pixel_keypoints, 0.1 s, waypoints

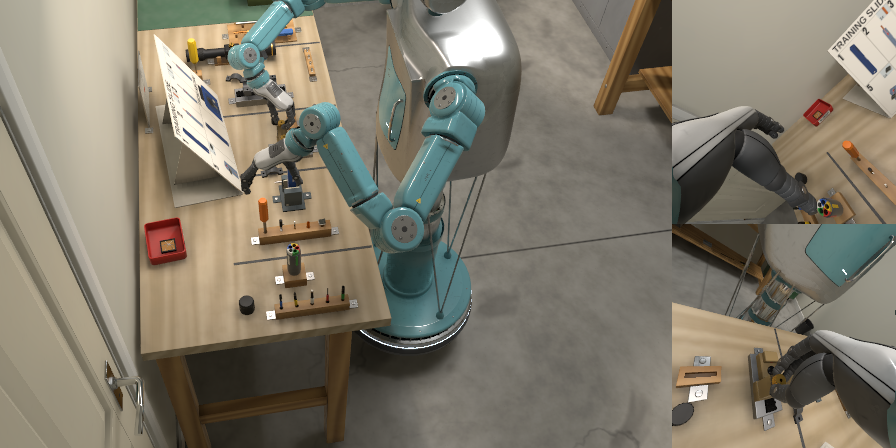R -156 -293 2084, -2 62 78, 84 43 -32, 11, tips 14 33 123, 24 59 125, 6 60 125. L -142 -92 1653, -2 62 78, 99 -11 12, 96, tips 15 12 123, 21 -106 124, 4 -106 125. Base. Camera 2375, 2 -62 -78

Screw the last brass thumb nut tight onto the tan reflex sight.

R443298500442344499448348501t502511497i499495499m500493498 L434383500 B500500500
